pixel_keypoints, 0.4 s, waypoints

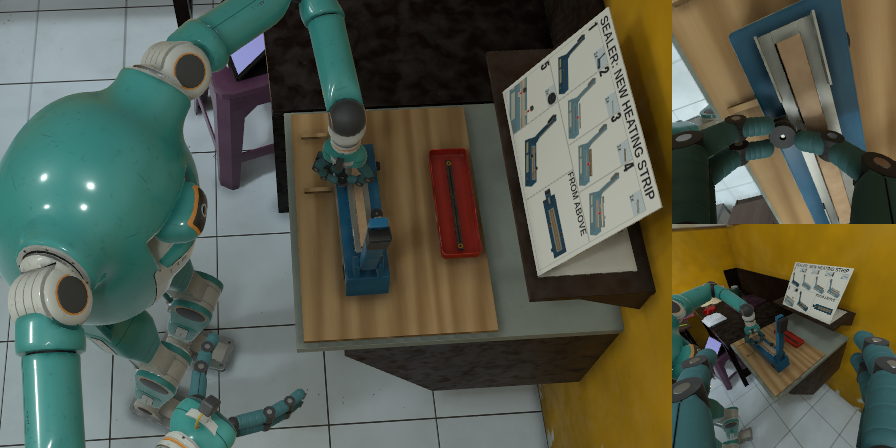R -117 207 1315, 53 -56 63, 82 54 -21, 126, tips 0 -75 146, 12 74 147, -12 74 147. L 15 -94 1979, -3 45 89, 95 29 -12, 16, tips 0 17 129, 12 -16 131, -12 -16 131. Base. Camera 1816, 2 -45 -89

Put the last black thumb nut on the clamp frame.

R363809500375676499458764500 L508389500508439499504426501t500494497i500508495m500507497 B499500500
